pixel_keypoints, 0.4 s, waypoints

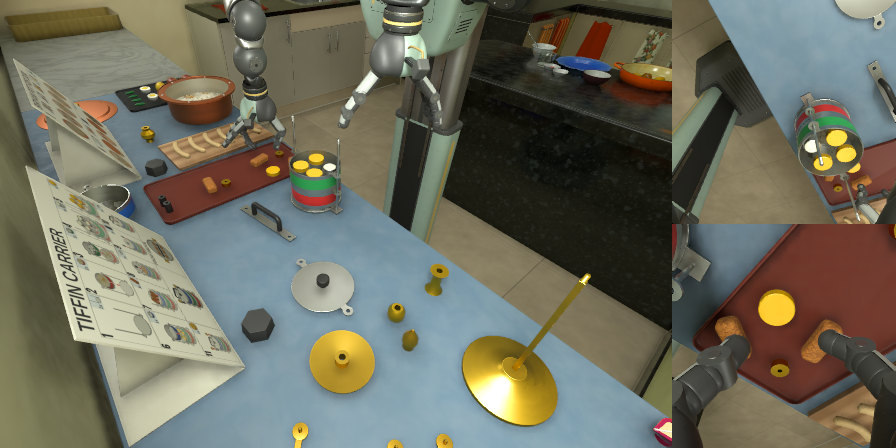R -202 -224 964, -2 67 75, -100 -4 1, 45, tips 0 -32 145, 23 103 129, 0 31 147, -23 102 129. L 98 -191 629, -2 74 67, -98 11 -14, 126, tips 0 86 139, 23 -84 140, 0 -84 140, -23 -84 140. Base. Camera 1456, 2 -75 -67

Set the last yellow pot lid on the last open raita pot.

R428347556446399555422398555t500499500i500500500m500500500r500500500 L561238500t500500499i500499500m500500500r500500500
